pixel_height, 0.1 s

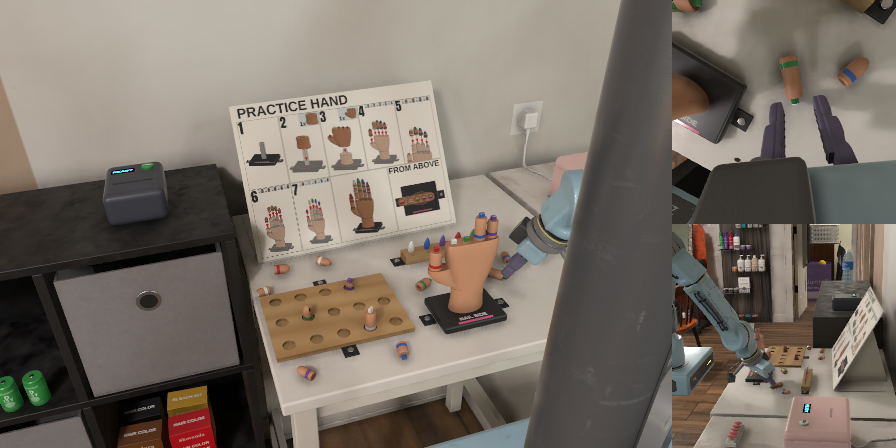R 285 573 791, -41 87 27, 54 -1 84, 27. Base. Camera 608, -2 51 86, 100 3 0

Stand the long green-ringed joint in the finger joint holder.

R503273021500500499500 B500500500
